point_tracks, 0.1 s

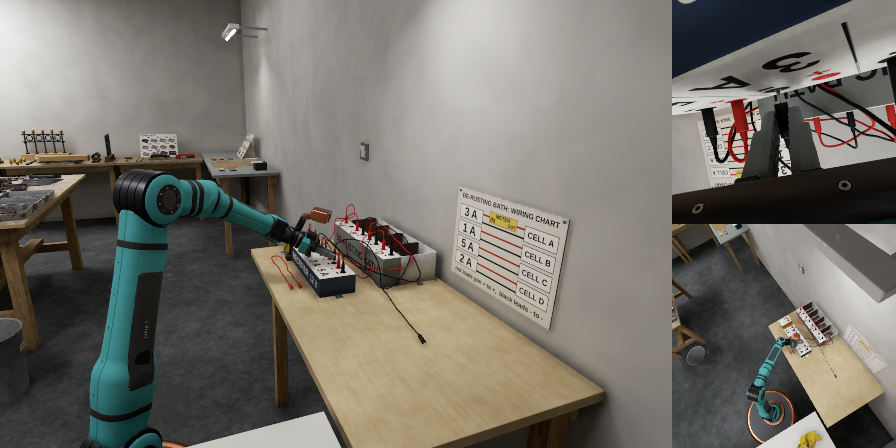R -15 111 1452, 89 43 14, -1 -28 96, 10. Camera 619, 1 -96 -28
0: (300.3, 239.8, 1.436)
1: (330.7, 255.5, 1.438)
2: (330.7, 252.4, 1.467)

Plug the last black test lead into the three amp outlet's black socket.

0: (300.5, 240.0, 1.435)
1: (330.8, 255.3, 1.443)
2: (330.8, 253.3, 1.462)
